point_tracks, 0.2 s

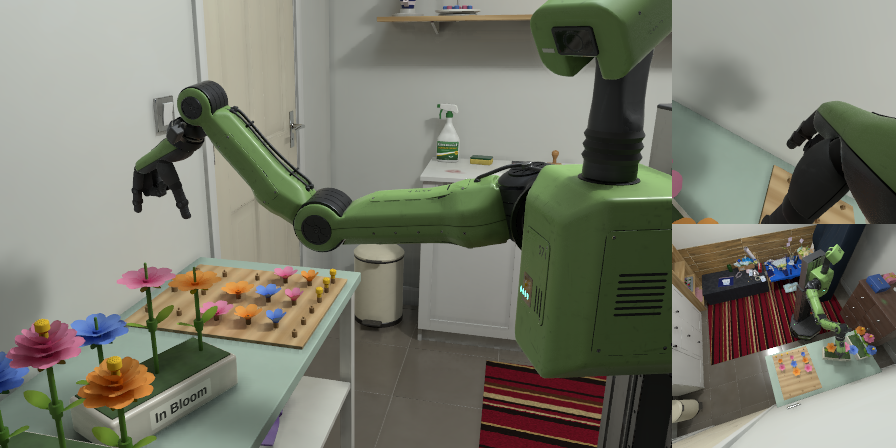R -322 -28 1116, 2 94 34, -92 -11 37, 64, tips 15 -7 124, 15 100 125, 6 43 74, -10 41 66. Base. Camera 643, -1 -95 -30
0: (151.6, 143.7, 1.075)
1: (178.8, 210.3, 1.101)
2: (141.6, 205.7, 1.132)
3: (0.015, -0.007, 0.124)
4: (0.015, 0.100, 0.125)
5: (0.006, 0.043, 0.074)
6: (-0.010, 0.041, 0.066)
base: (0.000, 0.000, 0.000)

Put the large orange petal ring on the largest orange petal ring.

0: (149.5, 150.2, 1.089)
1: (177.1, 215.6, 1.114)
2: (140.4, 211.5, 1.145)
base: (0.049, -0.003, -0.112)
